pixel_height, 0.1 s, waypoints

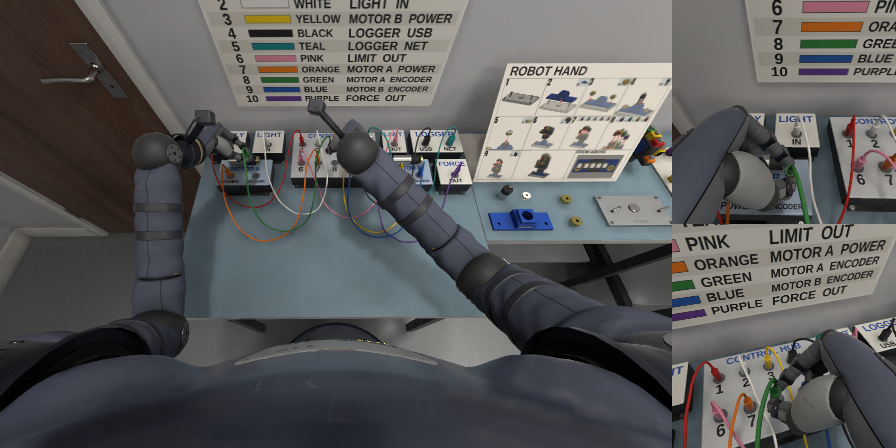R -9 514 475, -48 82 32, 55 0 83, 2, tips 15 34 125, 16 57 126, 6 45 64, -11 42 56, -22 41 51. L -223 519 460, 54 82 18, 32 0 -95, 1, tips 9 -34 124, 17 -55 126, 7 -45 64, -10 -43 57, -22 -42 51. Base. Head 0 63. Camera 666, 0 89 45, 100 0 0

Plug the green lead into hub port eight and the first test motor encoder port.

R332143149500518500498t500510497i500490497m500500500r500501500l501500500 L244152140500491500499t503490498i501510497m500500500r500500500l501501501 B500500501
